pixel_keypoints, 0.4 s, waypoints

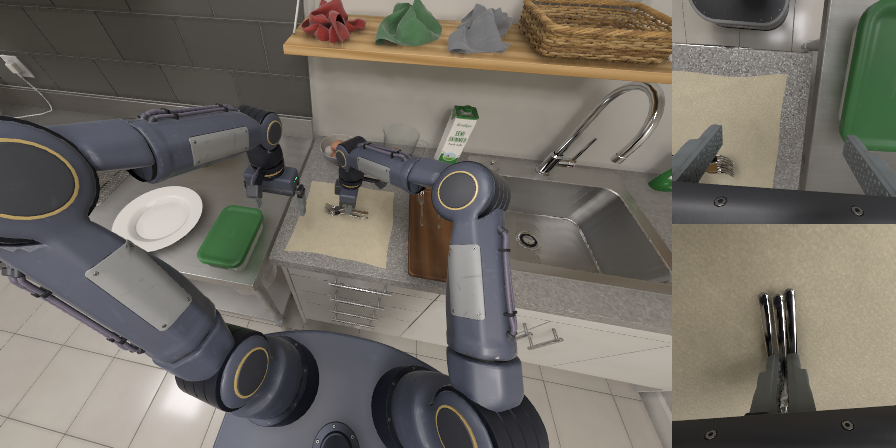R 42 -48 796, 0 59 81, -19 79 -58, 5. L -144 -44 627, 0 59 81, -98 -17 12, 110. Base. Head 11 54. Camera 636, 0 -59 -81

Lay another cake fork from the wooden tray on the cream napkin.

R514437499513469505511483494 L433420500 B500500500
